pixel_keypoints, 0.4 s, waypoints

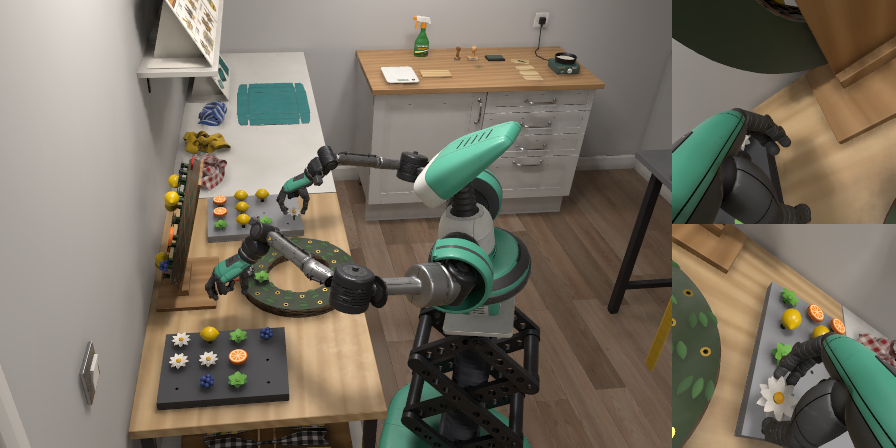R -139 -46 2164, -4 83 56, -100 -8 5, 41, tips 15 18 124, 24 74 125, 6 74 125, -10 41 57, -21 41 51. L -294 189 1812, -2 83 56, 98 -10 19, 63, tips 15 -8 124, 24 -86 126, 6 -85 125, -10 -40 64, -22 -39 59. Base. Camera 1271, 2 -83 -56

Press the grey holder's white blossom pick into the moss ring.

R480447473487494476473496471t501512498i498494499m501495499r499501499l500500500 L367580456388631458353637457t500500500i500500500m500500500r500500501l501500500 B500500500
